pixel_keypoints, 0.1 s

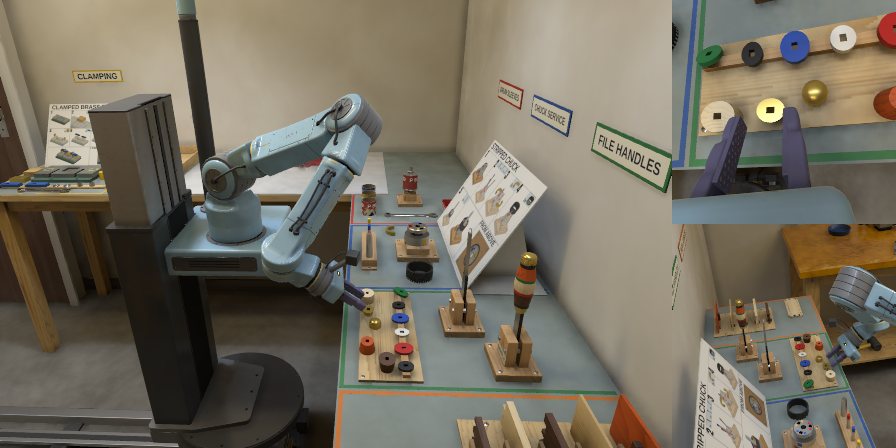R 49 169 968, 81 53 25, 1 41 -91, 35. Base. Camera 592, -2 -91 -41

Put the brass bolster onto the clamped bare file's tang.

R483584507527615506530637507
